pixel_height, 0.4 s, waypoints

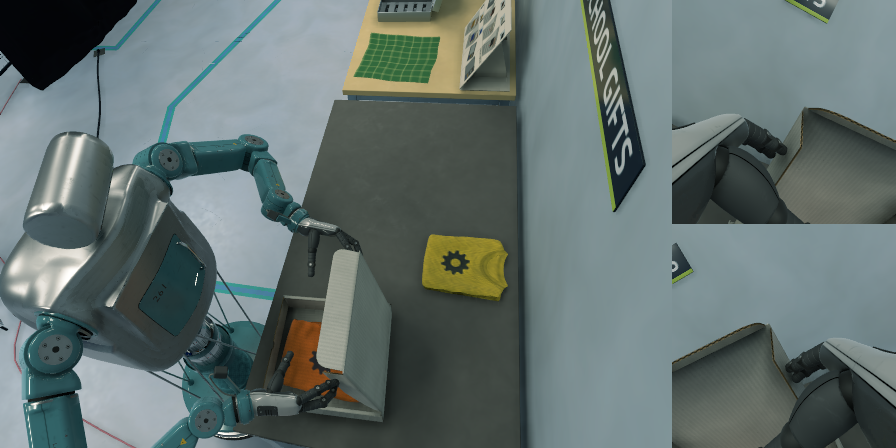R -179 933 278, 54 35 77, 83 -6 -56, 96, tips 15 -12 123, 21 109 123, 4 106 126. L -128 931 524, 21 35 -91, -98 7 -20, 96, tips 15 12 123, 22 -98 127, 4 -107 125. Base. Camera 1230, -11 82 57, 99 13 0

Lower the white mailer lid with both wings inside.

R310368297500499501500t500500501i501501499m500500500 L333266297500501501500t500500500i498504500m500501500 B500500500
